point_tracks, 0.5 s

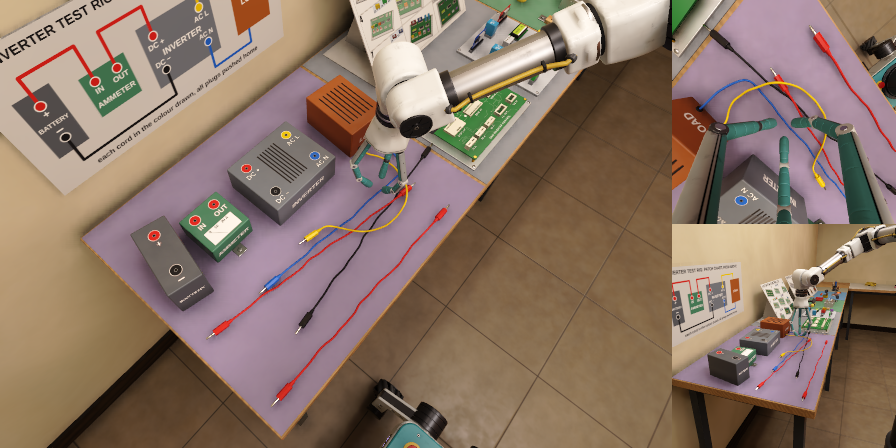R 91 -89 907, -3 47 88, -39 81 -44, 25, tips 0 -19 200, 17 10 200, -16 10 200. Base. Camera 819, 3 -47 -88
0: (385.2, 145.3, 0.801)
1: (381.5, 172.7, 0.917)
2: (374.1, 189.2, 0.897)
3: (0.000, -0.019, 0.200)
4: (0.017, 0.010, 0.200)
5: (-0.016, 0.010, 0.200)
base: (0.000, 0.000, 0.000)

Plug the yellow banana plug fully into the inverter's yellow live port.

0: (312.9, 168.3, 0.743)
1: (321.0, 195.4, 0.858)
2: (307.2, 211.7, 0.840)
